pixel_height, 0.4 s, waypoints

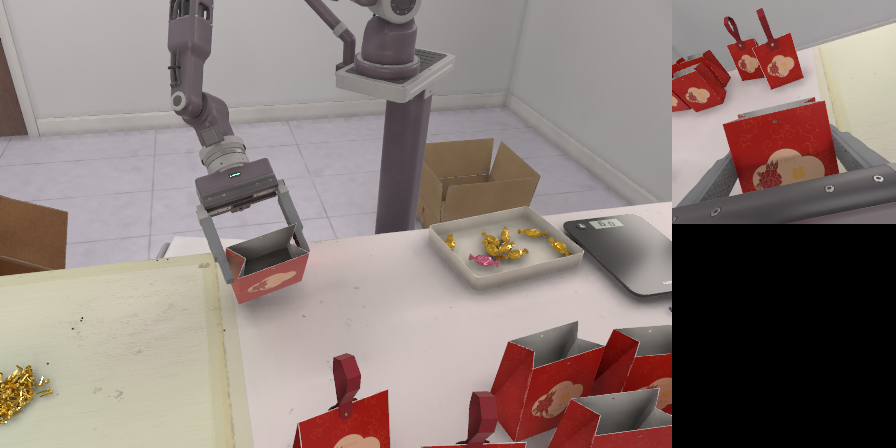R -83 484 637, 41 57 -71, -90 14 -41, 102. Camera 581, 2 55 84, 100 -3 0

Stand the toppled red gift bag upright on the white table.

R316271088443482480499
